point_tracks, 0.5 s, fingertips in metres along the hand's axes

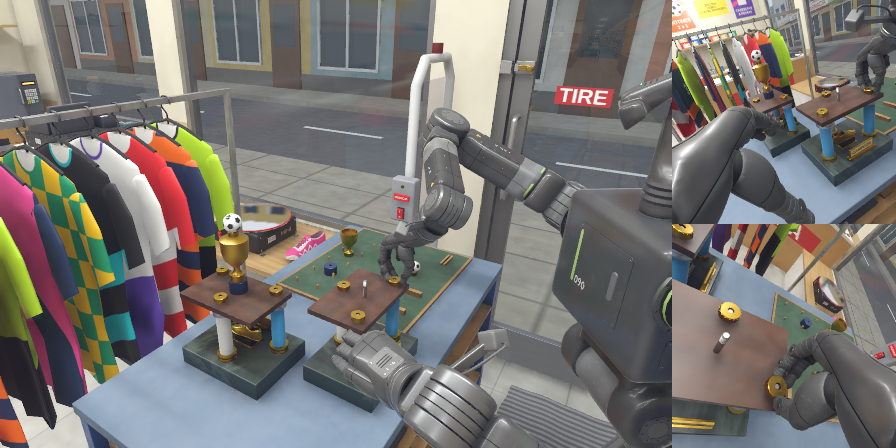R 130 117 986, 0 91 41, -62 -32 71, 14, tips 9 31 123, 24 63 125, 5 59 124, -10 43 56, -22 42 51. L 72 217 665, 8 53 85, 65 61 -44, 96, tips 15 12 123, 21 -106 124, 4 -106 125, -13 -107 122, -28 -104 102. Base. Camera 1606, 0 -91 -40
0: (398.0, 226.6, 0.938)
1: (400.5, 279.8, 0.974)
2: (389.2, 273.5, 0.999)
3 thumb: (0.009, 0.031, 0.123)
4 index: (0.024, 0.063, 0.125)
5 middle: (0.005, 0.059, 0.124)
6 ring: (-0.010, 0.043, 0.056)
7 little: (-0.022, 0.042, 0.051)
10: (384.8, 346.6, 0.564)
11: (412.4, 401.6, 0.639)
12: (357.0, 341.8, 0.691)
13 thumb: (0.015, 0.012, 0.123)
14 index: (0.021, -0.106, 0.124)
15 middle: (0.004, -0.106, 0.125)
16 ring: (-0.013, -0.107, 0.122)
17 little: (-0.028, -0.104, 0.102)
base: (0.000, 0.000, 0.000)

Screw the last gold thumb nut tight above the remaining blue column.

0: (396.8, 226.8, 0.934)
1: (396.4, 279.3, 0.974)
2: (390.7, 274.9, 0.991)
3 thumb: (0.026, 0.051, 0.117)
4 index: (0.021, 0.049, 0.121)
5 middle: (0.005, 0.053, 0.123)
6 ring: (-0.010, 0.044, 0.055)
7 little: (-0.022, 0.041, 0.051)
10: (384.1, 348.1, 0.563)
11: (412.0, 402.9, 0.639)
12: (356.5, 343.0, 0.690)
